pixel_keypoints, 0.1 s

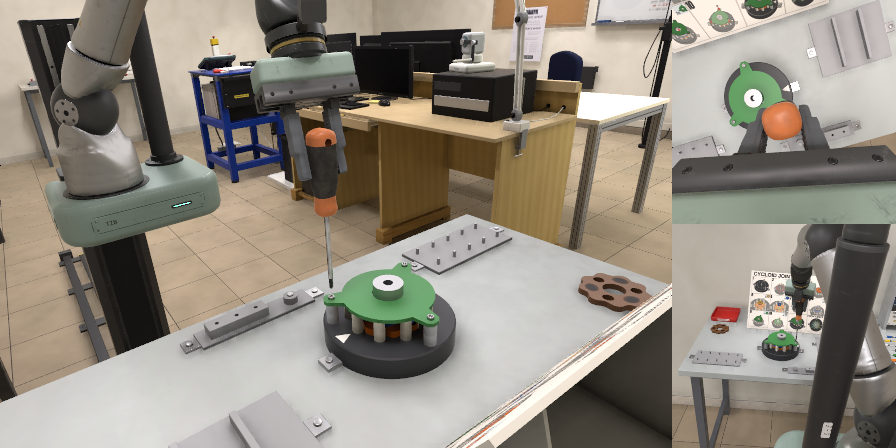R -17 -66 517, 20 98 7, -92 21 -34, 33. Base. Camera 389, -6 -91 -40

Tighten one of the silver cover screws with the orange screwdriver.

R451256483490408494477414503 B500500500
